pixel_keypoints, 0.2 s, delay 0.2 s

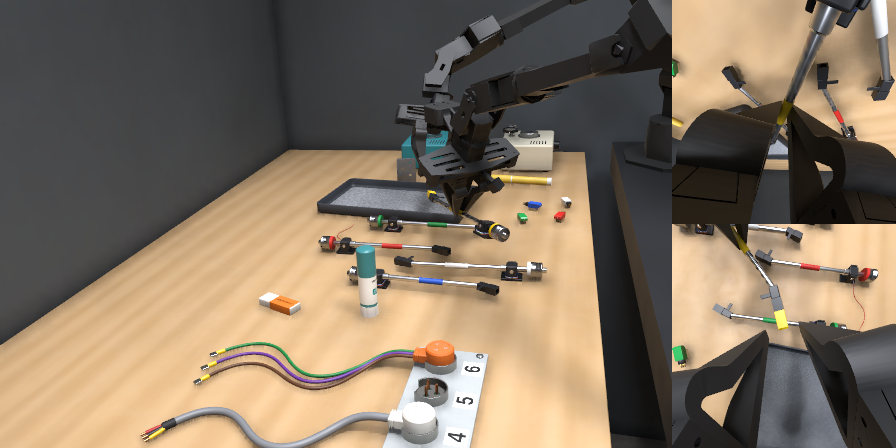R 168 -95 1103, -14 97 -18, -99 -15 -3, 30. L 190 -26 994, -6 70 71, -92 24 -31, 7. Camera 423, -8 -93 -36

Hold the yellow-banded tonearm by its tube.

R603320500609420500581414500 L636384496615477497627472495
